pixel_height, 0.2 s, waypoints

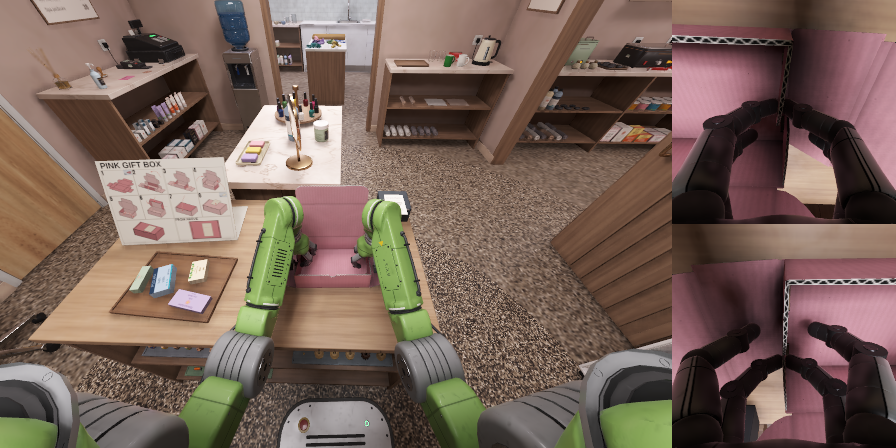R 107 619 419, 0 98 19, -100 0 -3, 47, tips 19 -31 147, 18 32 147, -18 7 144, -18 -7 144. L -124 619 424, 0 99 17, -100 0 -1, 0, tips 19 2 144, 18 -12 146, -18 -37 147, -18 36 147. Base. Camera 664, 0 73 69, 100 0 0

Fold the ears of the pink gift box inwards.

R367260042499499500477t500516499i500489500m500490497r500510497 L297258044500500500500t500493497i500510496m500500500r500500500 B500500500
